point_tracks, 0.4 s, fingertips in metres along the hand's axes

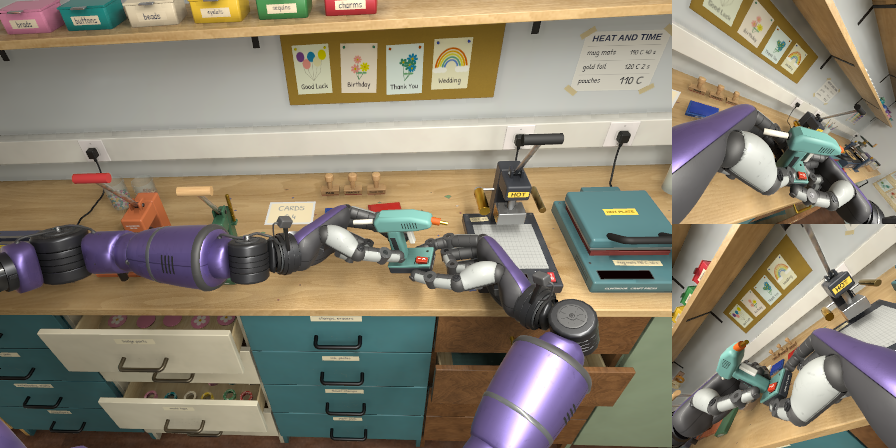R 202 87 1046, -93 3 37, 27 -64 72, 32, tips 23 41 217, 27 120 219, 11 78 110, -17 74 98, -39 73 89. L 138 53 1035, 95 30 1, -19 62 -76, 24, tips 24 -58 217, 41 -105 219, 12 -109 219, -18 -75 98, -39 -73 89. Camera 895, -7 -75 -66
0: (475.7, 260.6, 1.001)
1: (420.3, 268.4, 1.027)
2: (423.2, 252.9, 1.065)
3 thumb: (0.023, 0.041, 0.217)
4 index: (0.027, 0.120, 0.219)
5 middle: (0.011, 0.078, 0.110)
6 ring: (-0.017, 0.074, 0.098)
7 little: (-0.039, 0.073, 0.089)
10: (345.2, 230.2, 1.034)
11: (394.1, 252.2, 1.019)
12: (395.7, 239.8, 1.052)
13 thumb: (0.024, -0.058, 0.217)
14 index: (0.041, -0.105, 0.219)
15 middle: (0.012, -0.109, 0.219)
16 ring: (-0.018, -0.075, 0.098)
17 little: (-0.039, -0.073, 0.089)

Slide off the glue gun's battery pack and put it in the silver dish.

0: (473.7, 253.0, 0.997)
1: (418.5, 256.7, 1.033)
2: (421.6, 245.6, 1.059)
3 thumb: (0.030, 0.082, 0.206)
4 index: (0.032, 0.084, 0.208)
7 little: (-0.038, 0.073, 0.089)
10: (347.4, 236.7, 1.034)
11: (396.1, 258.2, 1.021)
12: (397.4, 250.5, 1.044)
13 thumb: (0.030, -0.095, 0.203)
14 index: (0.038, -0.087, 0.212)
15 middle: (0.010, -0.089, 0.211)
16 ring: (-0.018, -0.076, 0.098)
17 little: (-0.038, -0.073, 0.089)
